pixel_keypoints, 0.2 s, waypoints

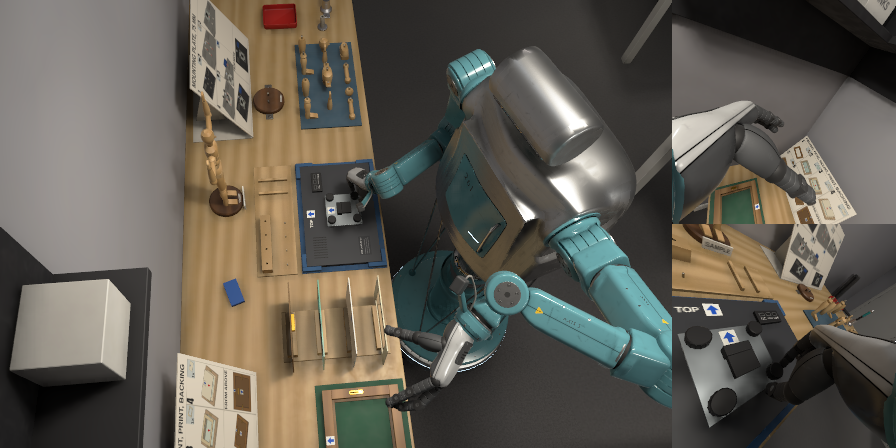R 63 -90 1764, -1 46 89, -55 -74 38, 18, tips 16 24 124, 15 70 125, 6 43 69. L 94 236 982, -88 17 44, -1 -94 34, 96, tips 15 12 123, 21 -106 124, 4 -106 125. Base. Camera 1591, 3 -44 -90

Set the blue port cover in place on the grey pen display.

R521422500524463499514446501t499500500i500499500m500500505 L625702500554658500557764500 B500500500
